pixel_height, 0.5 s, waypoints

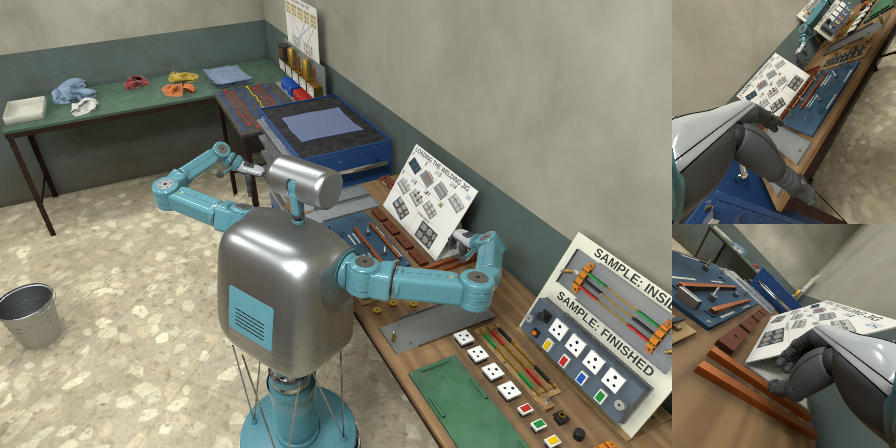R 386 1123 1411, -12 93 34, -31 -36 88, 22, tips 15 28 124, 21 65 125, 4 66 125. L -322 1018 1694, 26 97 -1, -97 26 4, 96, tips 15 12 123, 21 -106 124, 4 -106 125. Base. Camera 1198, -2 57 82, 100 4 0

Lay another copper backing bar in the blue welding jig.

R461255047504490501500t500500500i500500500m500500500 L263190180500500500500 B500500500
